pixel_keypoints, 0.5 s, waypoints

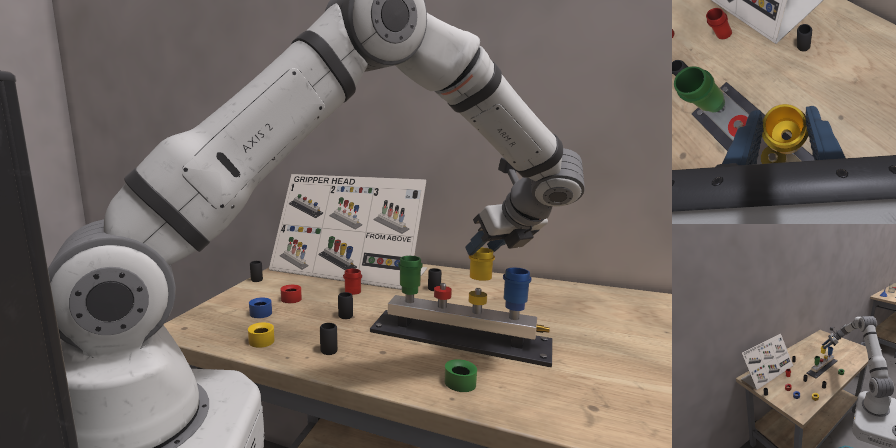R 283 44 869, -23 51 83, 94 -10 33, 40. Camera 432, -2 -97 -23

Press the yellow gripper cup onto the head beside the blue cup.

R679491473632543478655539475
